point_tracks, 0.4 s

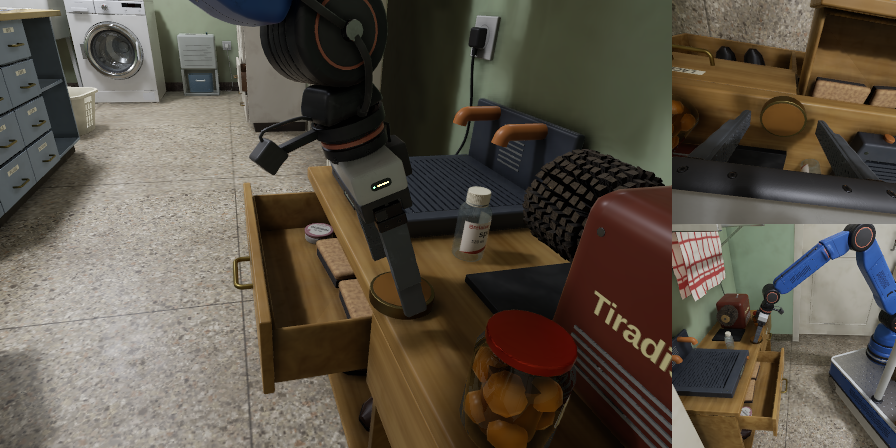R 69 58 497, 30 81 51, -23 -46 86, 102. Camera 455, 3 -89 -46
0: (367.4, 185.8, 0.436)
1: (414.0, 304.7, 0.445)
2: (377.6, 246.4, 0.550)

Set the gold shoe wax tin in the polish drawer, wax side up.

0: (372.7, 203.2, 0.447)
1: (418.5, 318.9, 0.456)
2: (382.0, 259.0, 0.560)
